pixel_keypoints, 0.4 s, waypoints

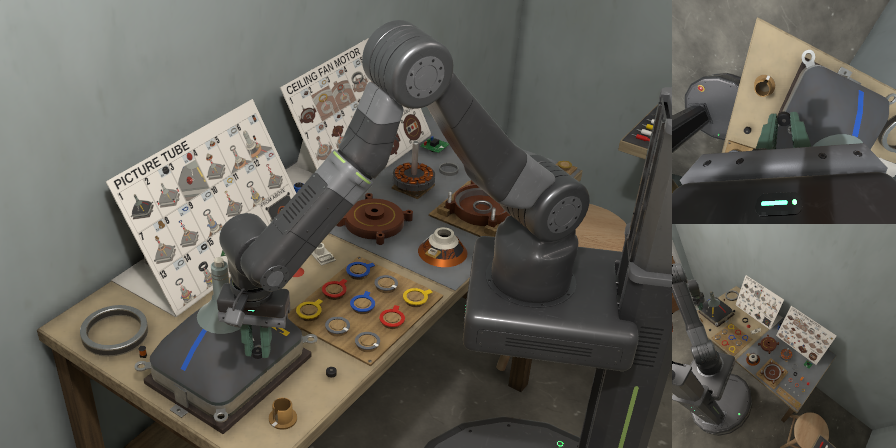R -133 211 1540, 1 81 59, -99 -9 14, 18. Base. Camera 1198, 0 -81 -58

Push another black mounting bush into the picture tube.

R377673479388752481376752479 B500499500
